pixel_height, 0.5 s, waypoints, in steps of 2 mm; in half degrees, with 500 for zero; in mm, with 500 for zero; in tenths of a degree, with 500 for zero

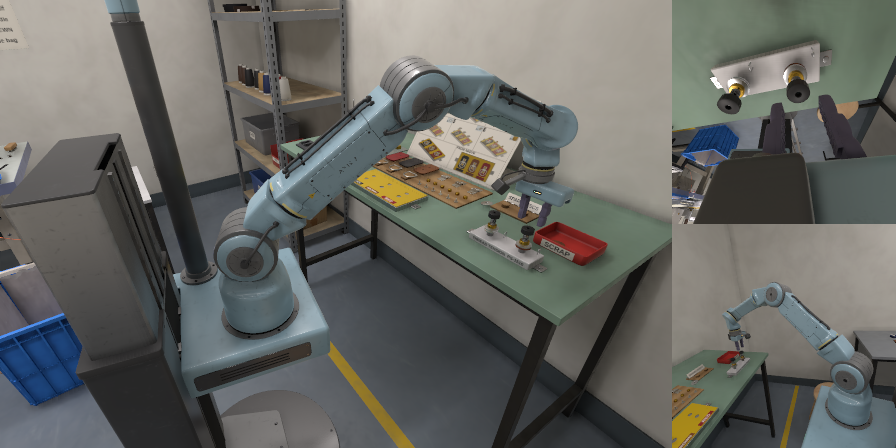R 420 420 719, 0 100 -1, 54 -1 -84, 35. Base. Camera 1386, -2 52 86, 100 3 0

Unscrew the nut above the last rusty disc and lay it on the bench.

R523223468501545500494 B500500500
